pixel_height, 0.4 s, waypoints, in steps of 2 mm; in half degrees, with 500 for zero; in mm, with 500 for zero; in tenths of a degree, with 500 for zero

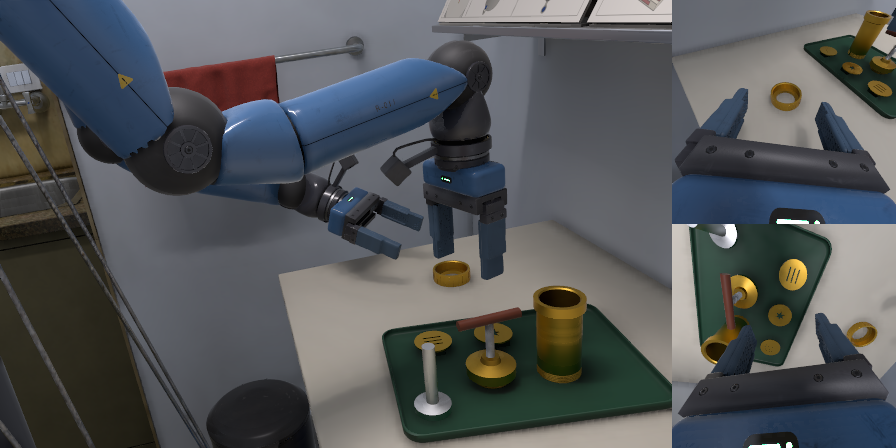R 125 314 666, 0 100 0, -51 0 86, 77. L 68 375 908, 83 35 -44, -50 10 -86, 88. Base. Camera 1245, -4 35 94, 99 13 0

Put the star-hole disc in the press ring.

R466256465500500500500 L409238433489492505500 B500500500
